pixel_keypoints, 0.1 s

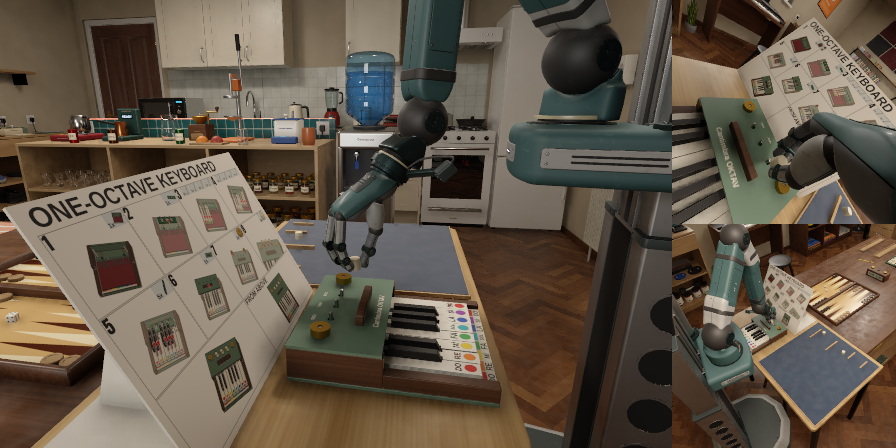R 31 56 630, 1 96 29, -95 10 -31, 11, tips 15 35 124, 23 60 125, 7 61 126. Base. Camera 341, -1 -96 -28

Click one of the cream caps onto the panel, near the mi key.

R524450412530570414518574415t501525490i498490496m499486494 B500500500
